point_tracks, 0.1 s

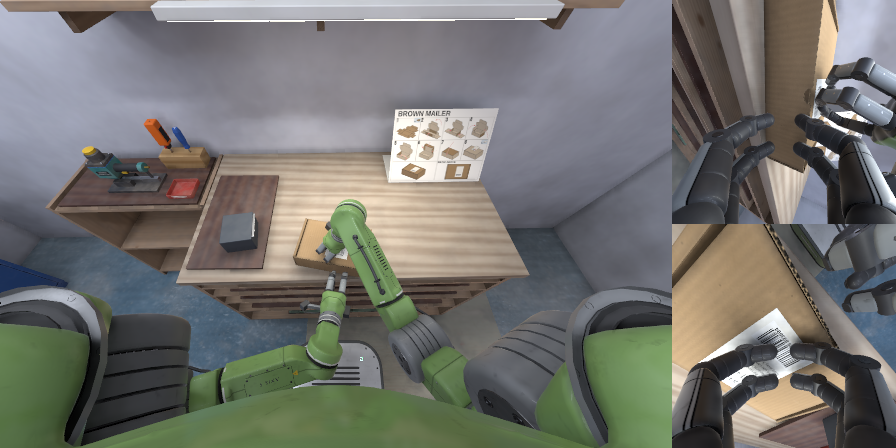R -11 84 771, -17 39 91, -71 59 -38, 11, tips 18 -13 129, 18 14 130, -18 14 131, -18 -14 130. L 9 181 726, 16 -47 87, 8 -87 -48, 22, tips 19 19 147, 18 -19 147, -18 -19 146, -18 19 147. Base. Head 0 57. Camera 765, 0 -55 -84
0: (338.2, 235.8, 0.662)
1: (335.1, 244.7, 0.777)
2: (328.7, 250.4, 0.765)
3: (0.018, -0.013, 0.129)
4: (0.018, 0.014, 0.130)
5: (-0.018, 0.014, 0.131)
6: (-0.018, -0.014, 0.130)
10: (331.3, 308.4, 0.622)
11: (338.3, 273.9, 0.716)
12: (337.2, 283.5, 0.736)
13: (0.019, 0.019, 0.147)
14: (0.018, -0.019, 0.147)
15: (-0.018, -0.019, 0.146)
16: (-0.018, 0.019, 0.147)
base: (0.000, 0.000, 0.000)
head: (0.002, 0.995)

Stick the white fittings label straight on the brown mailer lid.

0: (338.5, 236.9, 0.665)
1: (335.5, 245.4, 0.780)
2: (328.6, 251.6, 0.768)
3: (0.018, -0.014, 0.132)
4: (0.018, 0.014, 0.131)
6: (-0.018, -0.014, 0.131)
10: (331.3, 308.2, 0.622)
11: (338.3, 273.8, 0.716)
12: (337.2, 283.3, 0.736)
15: (-0.018, -0.018, 0.146)
16: (-0.018, 0.020, 0.147)
head: (0.001, 0.993)
